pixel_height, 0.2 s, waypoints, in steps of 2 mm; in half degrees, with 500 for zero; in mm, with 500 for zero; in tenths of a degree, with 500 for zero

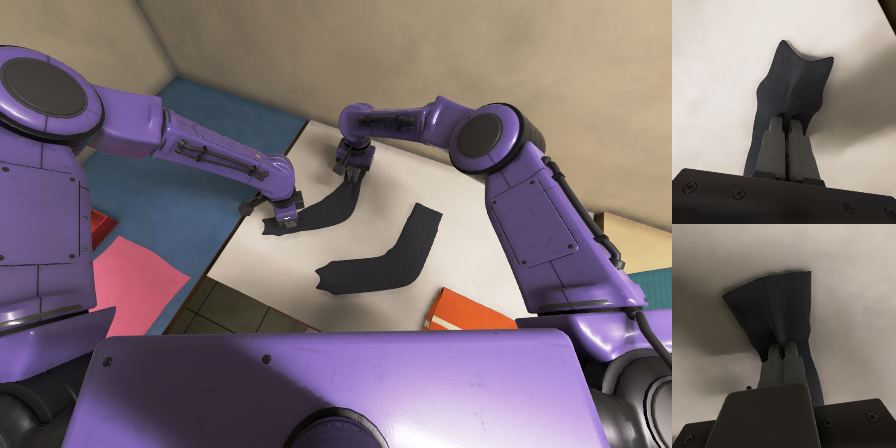R 52 666 489, -1 100 0, 94 1 -33, 5. L -125 666 338, 0 100 0, -24 0 97, 7. Base. Camera 1461, 0 90 44, 100 0 0

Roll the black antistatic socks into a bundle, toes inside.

R353176396499500500499 L290221396499500500495 B500500500
